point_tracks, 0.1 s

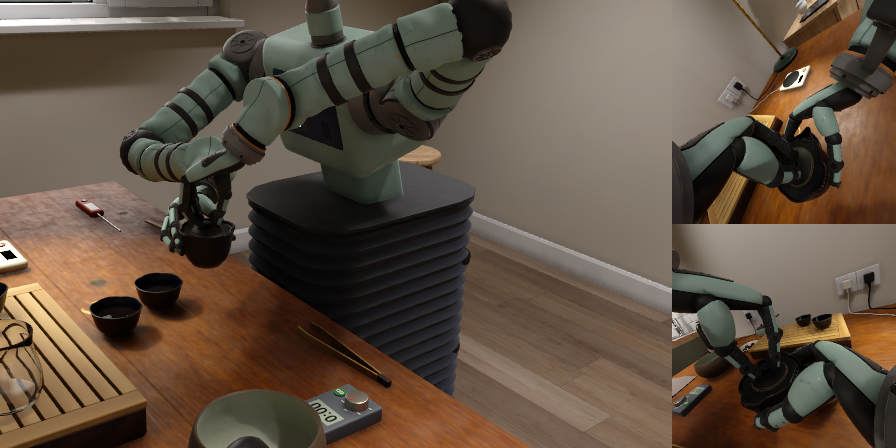R -193 23 1120, 51 68 -53, -80 16 -57, 68, tips 12 0 105, 18 83 106, 3 77 106. L -189 -6 1102, -5 94 35, 99 1 12, 8, tips 13 -25 105, 21 -45 106, 5 -47 105. Camera 1276, 5 -94 -35
0: (171.7, 185.6, 1.183)
1: (230.5, 233.4, 1.146)
2: (176.8, 243.8, 1.095)
3: (0.012, 0.000, 0.105)
4: (0.018, 0.083, 0.106)
5: (0.003, 0.077, 0.106)
10: (204.1, 138.8, 1.061)
11: (214.8, 219.3, 1.104)
12: (195.0, 219.1, 1.101)
13: (0.013, -0.025, 0.105)
14: (0.021, -0.045, 0.106)
15: (0.005, -0.047, 0.105)

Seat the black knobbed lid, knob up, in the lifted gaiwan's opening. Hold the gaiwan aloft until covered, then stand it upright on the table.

0: (171.8, 185.2, 1.183)
1: (226.1, 233.8, 1.141)
2: (181.6, 242.5, 1.099)
3: (0.015, 0.015, 0.105)
4: (0.018, 0.076, 0.107)
5: (0.003, 0.072, 0.105)
10: (204.1, 136.2, 1.059)
11: (216.6, 216.9, 1.103)
12: (193.2, 216.6, 1.099)
13: (0.013, -0.021, 0.105)
14: (0.021, -0.050, 0.106)
15: (0.005, -0.051, 0.105)
